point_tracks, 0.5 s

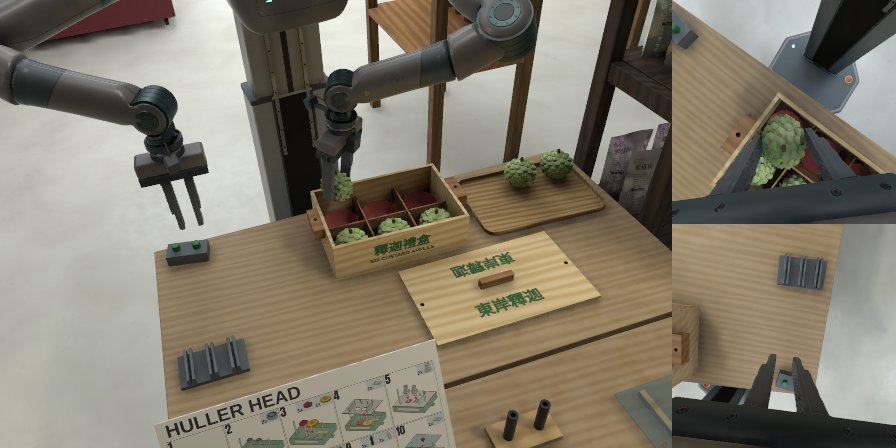R -302 -8 1180, 8 75 66, -96 23 -14, 26. L 2 -93 1356, -4 70 71, 49 -60 63, 69. Base. Camera 1692, -8 -75 -66
0: (173.7, 172.3, 1.101)
1: (200.5, 216.3, 1.184)
2: (178.2, 221.6, 1.177)
10: (338.3, 143.7, 1.271)
11: (345.0, 173.8, 1.384)
12: (326.5, 194.9, 1.328)
base: (0.000, 0.000, 0.000)

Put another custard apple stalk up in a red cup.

0: (173.8, 172.2, 1.101)
1: (200.7, 216.3, 1.184)
2: (178.3, 221.5, 1.177)
10: (341.1, 174.2, 1.328)
11: (347.2, 201.2, 1.440)
12: (329.8, 222.0, 1.385)
